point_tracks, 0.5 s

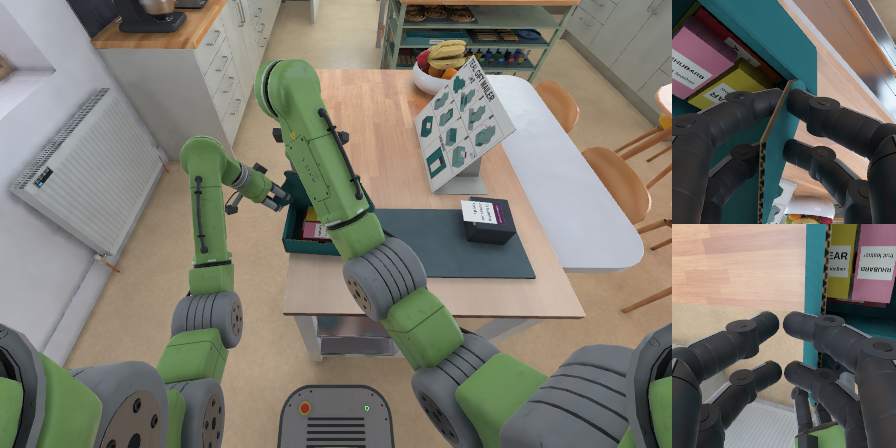R -62 -145 653, 3 19 98, -6 98 -19, 2, tips 18 -10 146, 18 8 145, -18 7 145, -18 -10 146. L -154 -69 768, 41 24 88, -70 -54 47, 0, tips 19 7 143, 18 -6 143, -18 -7 144, -18 6 143. Base. Head 0 55. Camera 732, 0 -57 -82
0: (300.7, 135.3, 0.536)
1: (308.7, 156.6, 0.655)
2: (307.9, 165.3, 0.651)
3: (0.018, -0.010, 0.146)
4: (0.018, 0.008, 0.145)
5: (-0.018, 0.007, 0.145)
6: (-0.018, -0.010, 0.146)
10: (249.1, 181.7, 0.662)
11: (276.7, 195.9, 0.773)
12: (281.1, 199.6, 0.763)
13: (0.019, 0.007, 0.143)
14: (0.018, -0.006, 0.143)
15: (-0.018, -0.007, 0.144)
16: (-0.018, 0.006, 0.143)
base: (0.000, 0.000, 0.000)
head: (-0.001, 0.959)

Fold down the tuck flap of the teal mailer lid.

0: (299.3, 175.0, 0.539)
1: (307.5, 184.3, 0.660)
2: (306.6, 196.0, 0.657)
3: (0.018, -0.011, 0.147)
4: (0.018, 0.013, 0.147)
5: (-0.018, 0.013, 0.147)
6: (-0.018, -0.011, 0.147)
10: (249.2, 182.1, 0.664)
11: (276.7, 196.3, 0.774)
12: (281.2, 199.8, 0.765)
13: (0.019, -0.007, 0.135)
14: (0.018, 0.024, 0.122)
15: (-0.018, 0.026, 0.118)
16: (-0.018, -0.020, 0.127)
head: (0.002, 0.958)
